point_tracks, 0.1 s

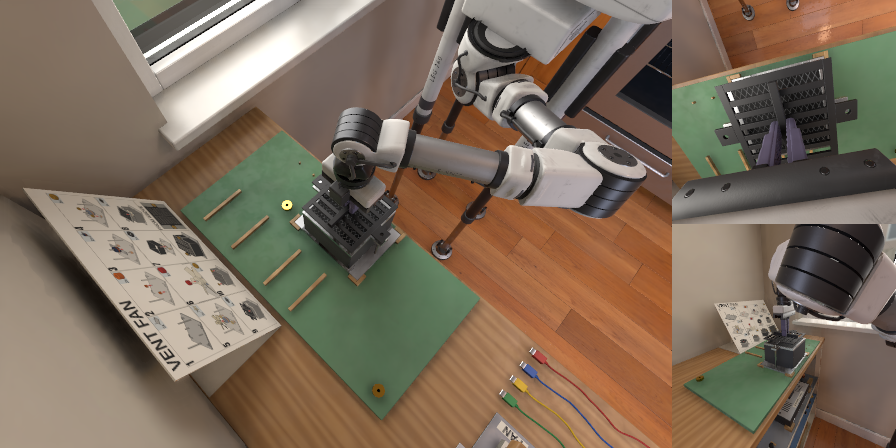R 29 -40 732, -1 38 92, 72 65 -26, 9. Base. Camera 1625, 2 -40 -92
0: (352.5, 172.7, 0.621)
1: (344.2, 198.5, 0.736)
2: (354.8, 207.7, 0.728)
base: (0.000, 0.000, 0.000)

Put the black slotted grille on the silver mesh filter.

0: (352.5, 173.0, 0.622)
1: (345.8, 200.2, 0.736)
2: (353.1, 206.4, 0.730)
